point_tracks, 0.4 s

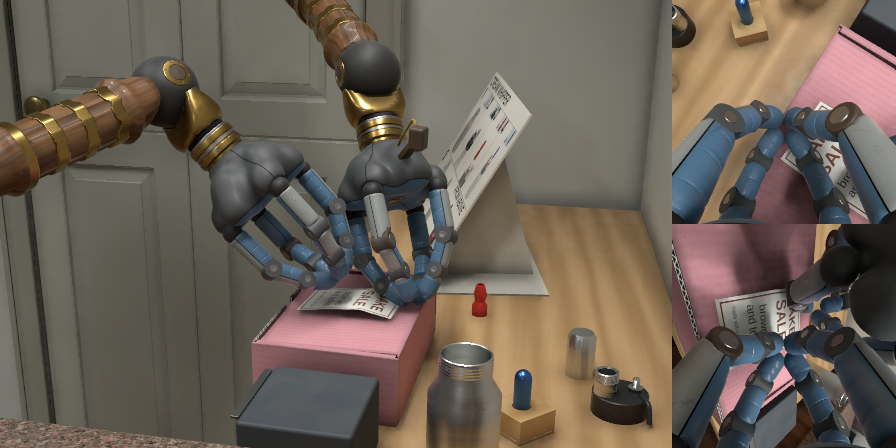R -5 52 1055, 69 73 3, 29 -23 -93, 7, tips 0 -14 178, 14 0 177, 0 13 178, -13 0 178. L 90 75 1061, 17 94 -29, -50 -17 -85, 10, tips 0 15 179, 15 0 179, -1 -15 179, -16 -1 179. Base. Camera 494, 0 -95 -30
0: (259.9, 192.7, 1.051)
1: (327.6, 269.7, 1.068)
2: (334.3, 265.3, 1.042)
3: (0.000, -0.014, 0.178)
4: (0.014, 0.000, 0.177)
5: (0.000, 0.013, 0.178)
6: (-0.013, 0.000, 0.178)
10: (392.0, 191.4, 1.096)
11: (406.1, 285.2, 1.048)
12: (417.2, 288.0, 1.074)
13: (0.000, 0.015, 0.179)
14: (0.015, 0.000, 0.179)
15: (-0.001, -0.015, 0.179)
16: (-0.016, -0.001, 0.179)
base: (0.000, 0.000, 0.000)

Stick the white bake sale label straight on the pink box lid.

0: (271.8, 198.8, 1.052)
1: (338.9, 275.8, 1.070)
2: (346.5, 271.2, 1.042)
3: (0.000, -0.015, 0.178)
4: (0.015, 0.000, 0.178)
5: (0.000, 0.015, 0.179)
6: (-0.015, 0.000, 0.179)
10: (392.0, 195.7, 1.099)
11: (403.0, 289.0, 1.045)
12: (419.8, 292.9, 1.085)
15: (-0.004, -0.032, 0.185)
16: (-0.026, -0.004, 0.184)
